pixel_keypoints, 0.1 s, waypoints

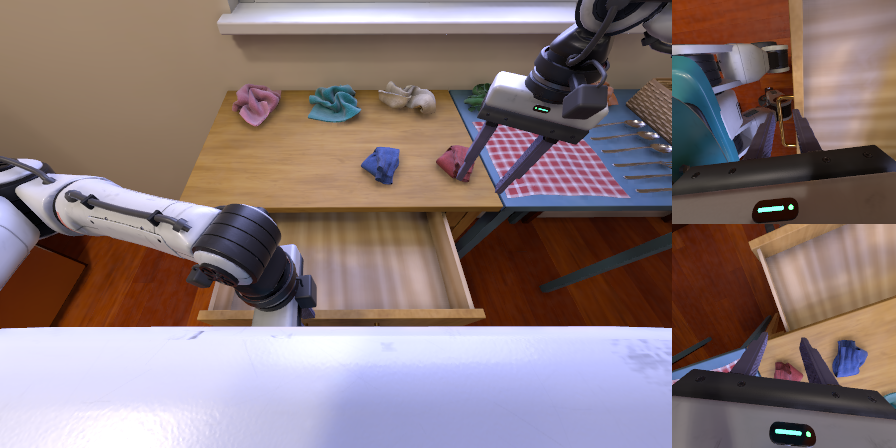R 275 -85 438, 0 53 85, -89 -39 24, 60. L -52 184 416, 15 64 76, -6 -76 65, 34. Base. Head 0 58. Camera 1272, 0 -53 -85

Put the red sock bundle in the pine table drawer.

R687345503666442501622420501 L436575438454593467454639475 B500500500 E499500
